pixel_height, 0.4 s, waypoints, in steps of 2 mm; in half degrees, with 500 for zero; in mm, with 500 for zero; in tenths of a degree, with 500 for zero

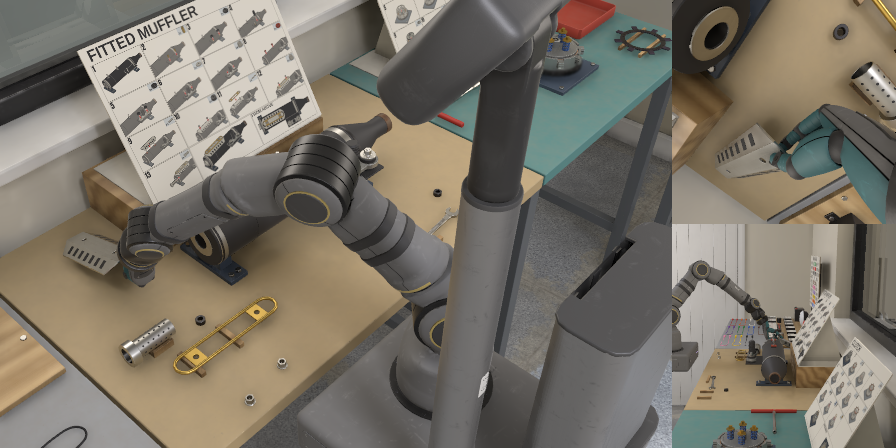R -352 917 973, -64 30 71, 20 96 -22, 0, tips 13 37 103, 14 47 103, 6 37 56. Base. Camera 1828, 0 66 75, 100 0 0

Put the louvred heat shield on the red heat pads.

R113223489521500519500t503522488i504481491m500500499 B500500500
